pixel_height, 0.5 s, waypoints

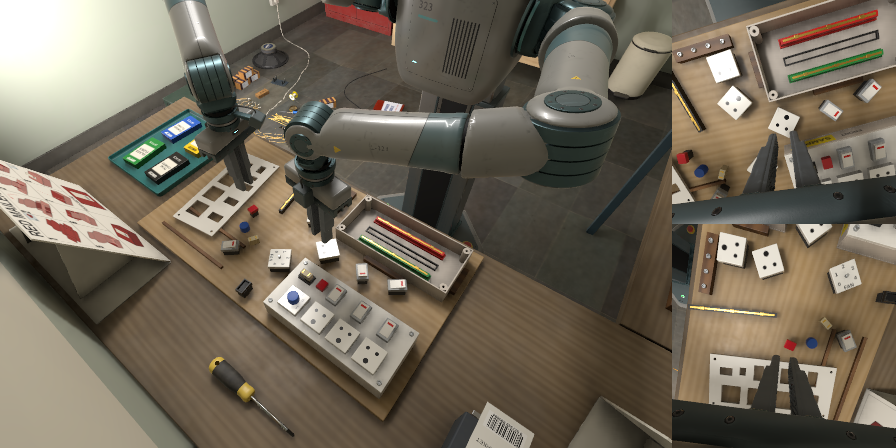R -233 609 606, 1 100 0, -52 0 -85, 14. L -47 616 459, 0 100 -1, 71 -1 -71, 19. Base. Camera 727, -2 79 62, 100 3 0

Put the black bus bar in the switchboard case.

R196170126500496501500 L302186092501477500500 B500500500
